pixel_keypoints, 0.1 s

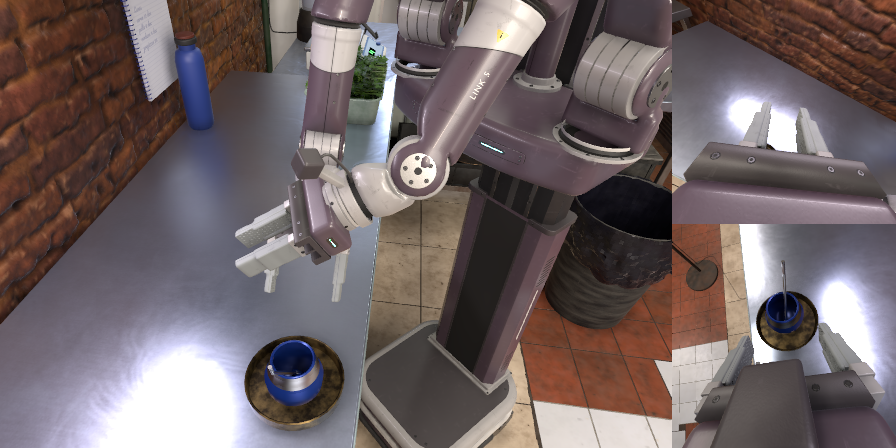R -51 101 697, -13 99 -6, -99 -12 12, 94. L -105 32 549, -87 43 25, -16 -71 69, 36. Camera 667, 1 -78 -63

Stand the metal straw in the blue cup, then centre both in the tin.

R477467497504589498431574498 L499474500413513499414565500
